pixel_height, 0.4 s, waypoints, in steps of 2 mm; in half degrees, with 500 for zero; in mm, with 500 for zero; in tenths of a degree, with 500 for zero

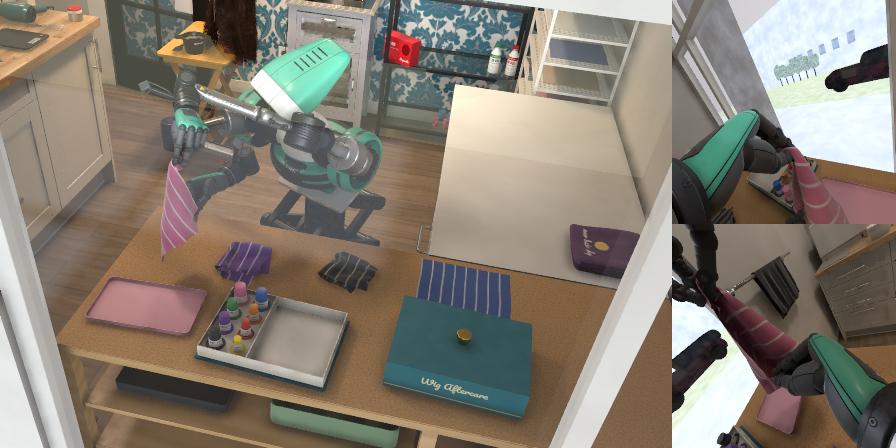R -299 987 1376, -8 32 -94, -100 -2 8, 0, tips 15 41 125, 25 48 125, 5 46 126, -10 41 57, -21 41 51. L -321 827 1354, -8 81 -58, -44 49 75, 0, tips 15 -39 125, 24 -48 125, 5 -49 126, -10 -43 56, -22 -42 51. Base. Camera 1993, 4 59 81, 100 -7 0

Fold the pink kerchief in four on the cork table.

R185201507510477505500t501518493i497493497m500493496r499502499l500501499 L180162582501509501500t501482494i498508497m500508495r500500500l501501500 B500500500
